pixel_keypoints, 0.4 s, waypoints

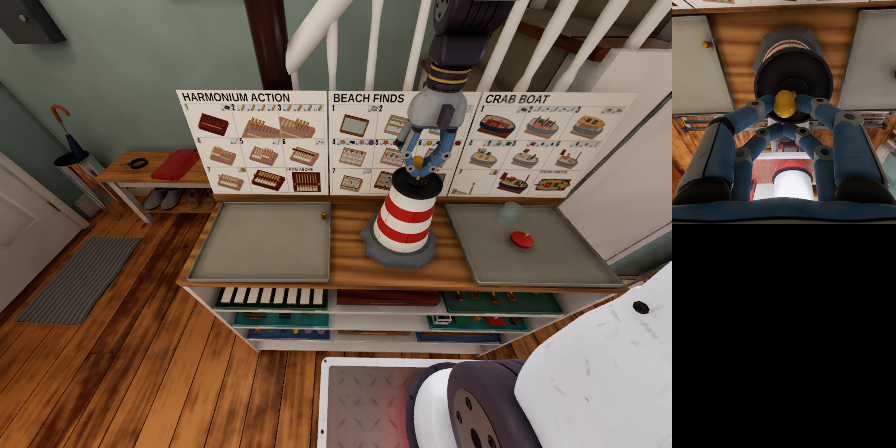R 174 -124 480, -1 66 75, 100 2 -1, 18, tips 19 -16 147, 18 19 146, -18 4 146, -18 -7 146. Base. Camera 552, 0 -66 -76

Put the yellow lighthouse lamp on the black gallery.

R605327508580415506591415506t500509497i500487495m500488494r500512494 B500500500
